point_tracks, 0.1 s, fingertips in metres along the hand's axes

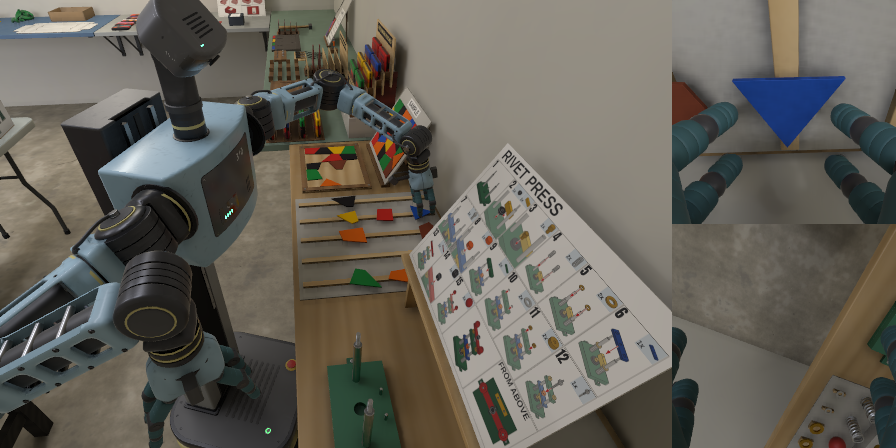R -180 242 524, 0 78 63, 87 -31 39, 112, tips 19 -66 131, 19 66 131, -19 66 131, -19 -66 131. L 269 -60 1188, 23 75 62, -5 -63 78, 54, tips 18 35 131, 19 -35 131, -19 -35 131, -19 35 131. Base. Camera 747, 0 -78 -63
0: (180.0, 351.3, 0.448)
1: (151.2, 426.3, 0.499)
2: (248.5, 378.7, 0.550)
3 thumb: (0.019, -0.066, 0.131)
4 index: (0.019, 0.066, 0.131)
5 middle: (-0.019, 0.066, 0.131)
6 ring: (-0.019, -0.066, 0.131)
10: (418.6, 170.9, 1.113)
11: (419.8, 196.4, 1.217)
12: (425.2, 210.7, 1.159)
13 thumb: (0.018, 0.035, 0.131)
14 index: (0.019, -0.035, 0.131)
15 middle: (-0.019, -0.035, 0.131)
16 ring: (-0.019, 0.035, 0.131)
base: (0.000, 0.000, 0.000)

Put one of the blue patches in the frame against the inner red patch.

0: (179.9, 351.1, 0.448)
1: (151.1, 426.0, 0.499)
2: (248.4, 378.4, 0.550)
10: (418.9, 171.5, 1.114)
11: (420.2, 196.7, 1.218)
12: (425.8, 211.1, 1.160)
13 thumb: (0.018, 0.036, 0.131)
14 index: (0.019, -0.036, 0.131)
15 middle: (-0.019, -0.036, 0.131)
